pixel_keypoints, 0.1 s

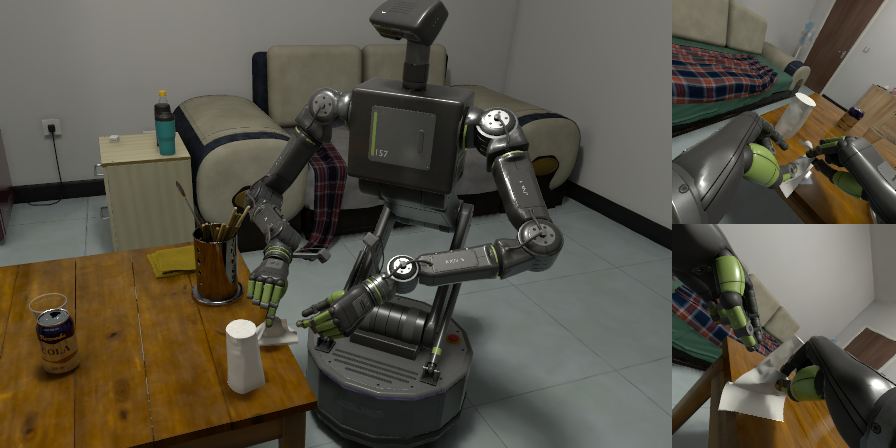R -139 201 1178, -17 96 -22, 2 -22 -98, 0, tips 12 42 125, 18 52 126, 7 44 66, -10 42 59, -21 41 54. L -63 192 1159, -88 31 36, 23 -38 90, 11, tips 15 -28 125, 15 -66 125, 7 -43 74, -10 -40 66, -22 -39 60. Camera 1323, 5 -90 -43

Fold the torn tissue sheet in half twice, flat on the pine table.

Rt503507498i501493498m500500500r500499501l500500501 L516618503466633506460647501t500500500i500500500m500500500r500500500l500500500
